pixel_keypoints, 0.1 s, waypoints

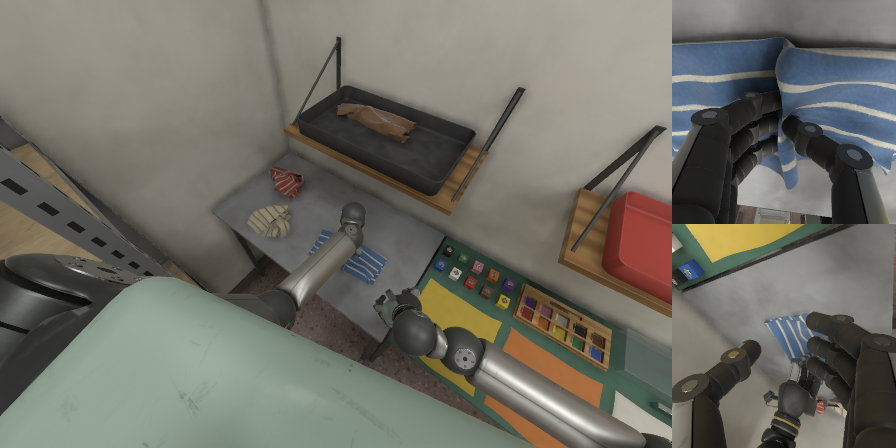R 167 208 672, 11 5 99, -80 60 6, 40, tips 0 -30 145, 23 27 147, 0 28 146, -23 28 147. L 44 107 908, -3 57 82, 86 44 -27, 1, tips 0 7 143, 23 -8 145, 0 -11 146, -23 -8 145. Base. Head 23 54. Camera 829, 0 -58 -81

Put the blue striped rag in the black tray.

R566631500569600499549621500t500499499i500500500m500501500r500500500 L513511484512539487509537484t500497498i500500500m500504499r500501500 B500500500 E499500
